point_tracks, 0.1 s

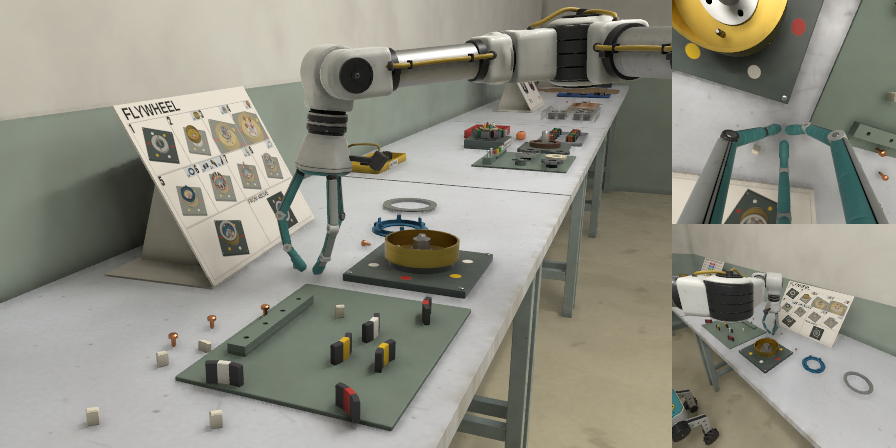R -33 63 1063, -9 97 22, -58 13 -80, 13, tips 0 -11 203, 8 4 199, -16 9 200. Base. Camera 356, 0 -96 -26
0: (320.4, 187.3, 1.036)
1: (320.2, 262.2, 1.076)
2: (307.2, 266.0, 1.049)
3: (0.000, -0.011, 0.203)
4: (0.008, 0.004, 0.199)
5: (-0.016, 0.009, 0.200)
base: (0.000, 0.000, 0.000)

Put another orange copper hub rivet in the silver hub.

0: (307.1, 190.6, 1.019)
1: (307.2, 266.5, 1.059)
2: (293.8, 270.5, 1.033)
3: (0.000, -0.012, 0.203)
4: (0.007, 0.004, 0.200)
